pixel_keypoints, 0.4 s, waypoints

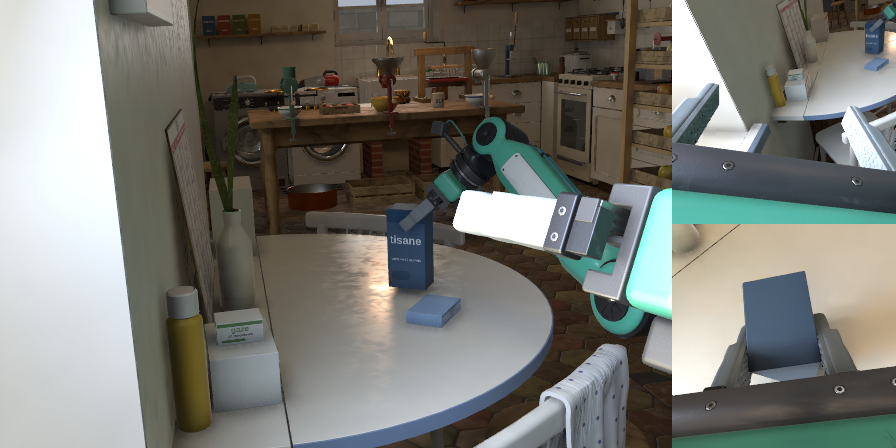R 138 -8 1324, -64 61 47, 42 -23 88, 49. L 122 11 394, -44 -12 89, 85 27 45, 110. Camera 1222, -5 -97 -23

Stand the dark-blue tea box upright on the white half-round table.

R624435501570505503582493499 L901597500807573500633479500
